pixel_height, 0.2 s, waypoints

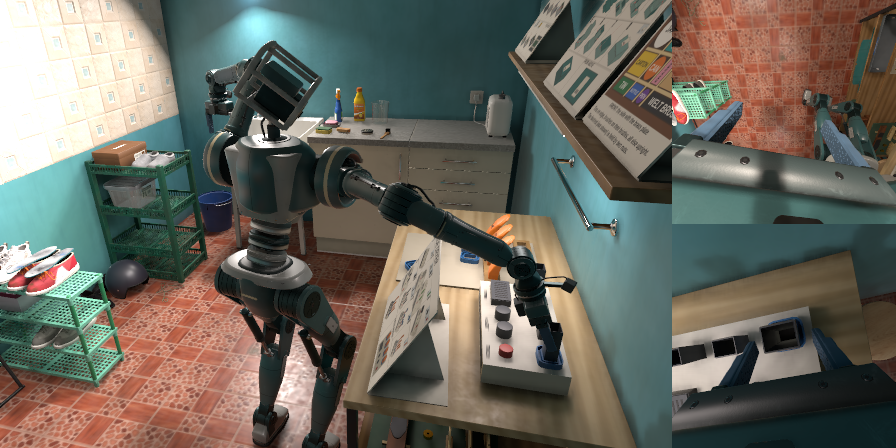R 490 734 903, 41 91 -11, -24 0 -97, 75. L -466 458 1861, 0 100 0, 87 0 -49, 110. Base. Camera 870, -1 43 90, 100 3 0

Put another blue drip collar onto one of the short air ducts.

R540301199500467501500 L222131411 B501500500
